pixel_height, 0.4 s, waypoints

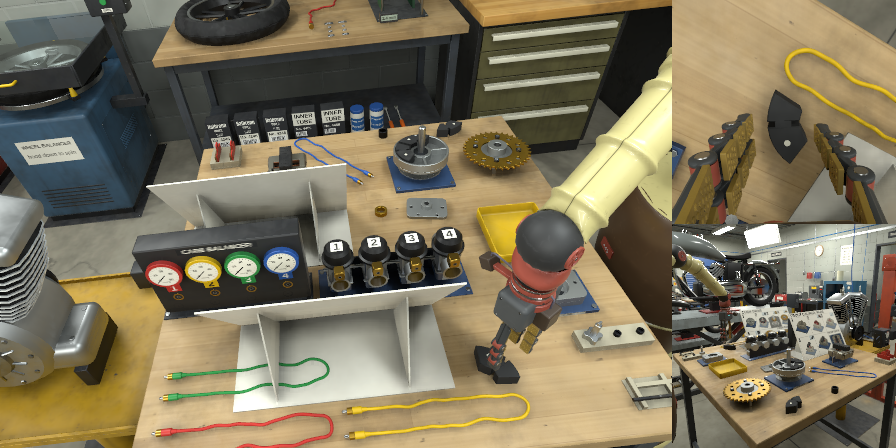R 250 721 406, 0 100 0, -82 0 -58, 58. Base. Camera 810, -5 69 72, 100 8 0

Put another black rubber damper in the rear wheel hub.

R502361042500500500500 B500500500
